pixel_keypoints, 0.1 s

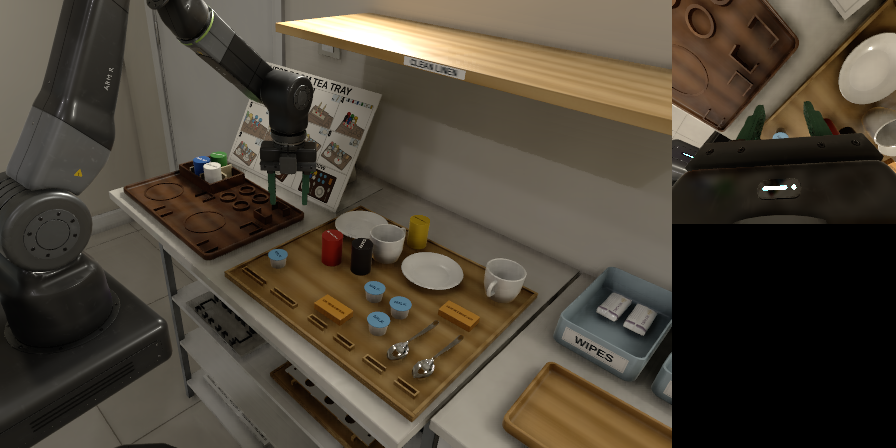R -100 -55 1035, -5 85 52, 100 2 6, 55. Base. Camera 1459, 4 -85 -52

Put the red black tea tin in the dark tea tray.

R469393468451473470487473470 B500500500
